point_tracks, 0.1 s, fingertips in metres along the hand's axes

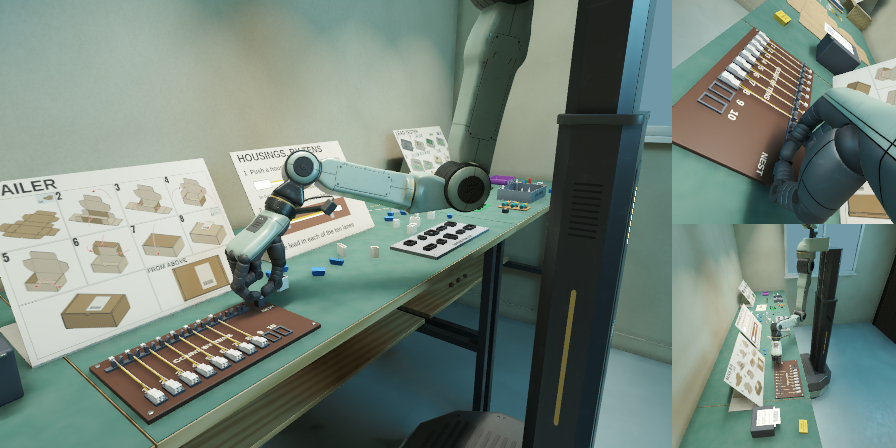R -145 142 834, 1 97 26, -74 18 -65, 0, tips 22 45 129, 25 67 131, 8 53 76, -14 51 67. Base. Camera 1157, -2 -96 -26
0: (255.2, 237.1, 0.803)
1: (263.4, 295.8, 0.841)
2: (254.5, 298.9, 0.828)
3 thumb: (0.022, 0.045, 0.129)
4 index: (0.025, 0.067, 0.131)
5 middle: (0.008, 0.053, 0.076)
6 ring: (-0.014, 0.051, 0.067)
base: (0.000, 0.000, 0.000)

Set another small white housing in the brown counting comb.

0: (255.2, 237.5, 0.803)
1: (264.3, 295.9, 0.842)
2: (253.6, 299.6, 0.827)
3 thumb: (0.022, 0.039, 0.129)
4 index: (0.024, 0.072, 0.131)
6 ring: (-0.013, 0.051, 0.068)
base: (0.000, 0.000, -0.001)
